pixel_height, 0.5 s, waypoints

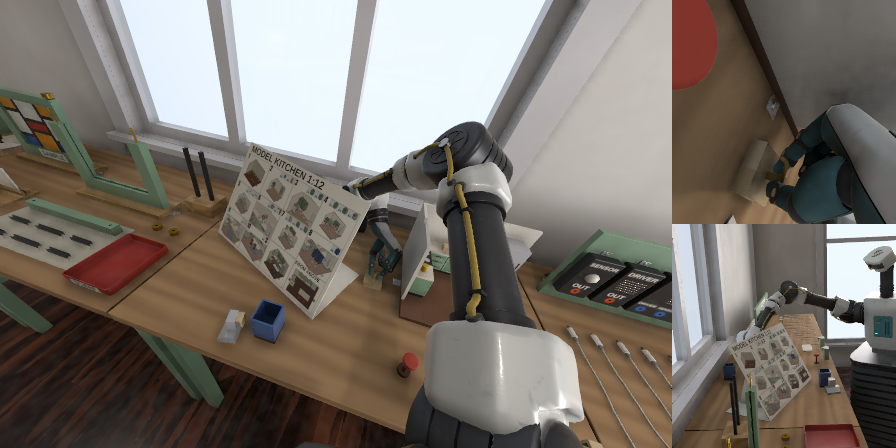R 171 471 411, -37 73 -58, 88 9 -46, 0, tips 15 37 124, 16 57 125, 6 44 73, -10 40 65, -21 39 58. Base. Head -45 30. Camera 503, 8 61 79, 99 -13 0

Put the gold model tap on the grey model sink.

R375261075500499500500t501506498i501495498m500500494r500500494l501500496 B500500500
